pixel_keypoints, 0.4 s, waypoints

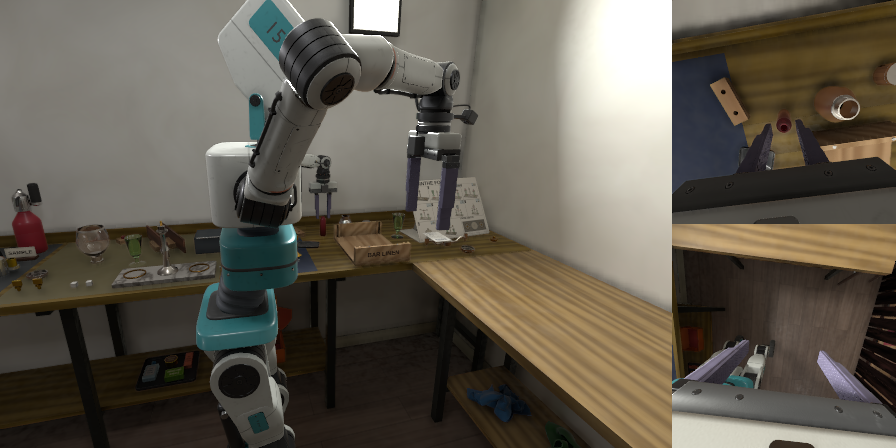R 187 -21 728, -1 95 30, 23 29 -93, 128. L -63 -40 1691, -1 95 30, 97 -7 25, 43. Base. Camera 569, 1 -95 -30

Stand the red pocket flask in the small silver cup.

R593397501 L487450500488486497484487503 B501500500
